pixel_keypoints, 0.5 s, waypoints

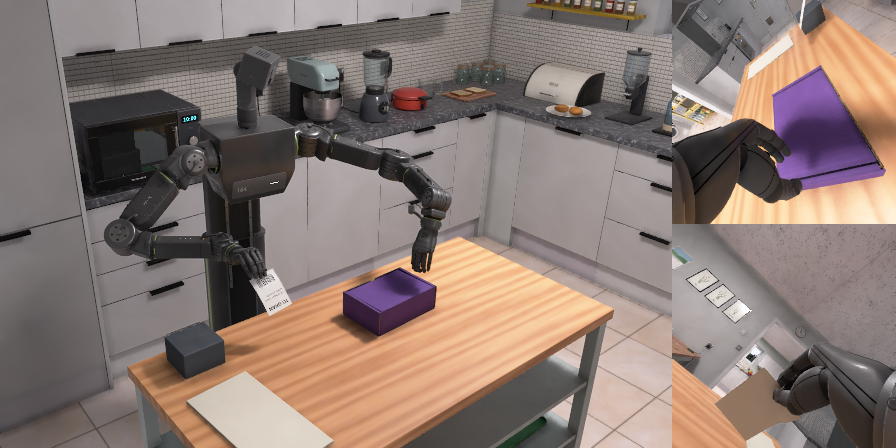R -204 141 1872, 53 76 -38, 34 -60 -73, 0, tips 13 35 103, 17 45 104, 3 43 105, -10 41 101, -23 41 92. L 253 123 2041, 5 84 53, 46 -50 74, 30, tips 12 -18 105, 18 -61 106, 4 -61 106, -11 -61 102, -23 -63 92. Base. Camera 1107, 1 -91 -42

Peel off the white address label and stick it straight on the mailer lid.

R476512528497562528499555529t500509497i500493497m500497498l500500500 L583509500585553499580565502t500500500i500501500r500500500l500500500 B500500500
